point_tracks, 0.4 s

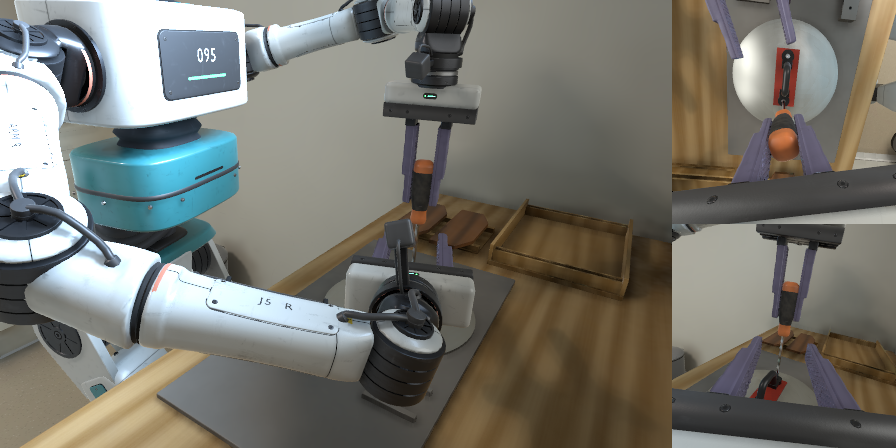R 107 24 608, 21 -33 92, 98 11 -18, 60. L 131 -45 695, -3 91 40, -95 -16 28, 29. Base. Camera 416, 3 -92 -39
0: (408.7, 280.1, 0.498)
1: (384.6, 237.1, 0.616)
2: (444.1, 244.0, 0.601)
10: (428.9, 115.6, 0.646)
11: (404.1, 191.7, 0.702)
12: (435.7, 196.2, 0.688)
base: (0.000, 0.000, 0.000)

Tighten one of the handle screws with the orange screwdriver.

0: (409.1, 280.6, 0.498)
1: (385.0, 237.4, 0.615)
2: (444.5, 244.4, 0.601)
10: (427.4, 118.2, 0.649)
11: (414.0, 194.5, 0.704)
12: (424.5, 198.1, 0.690)
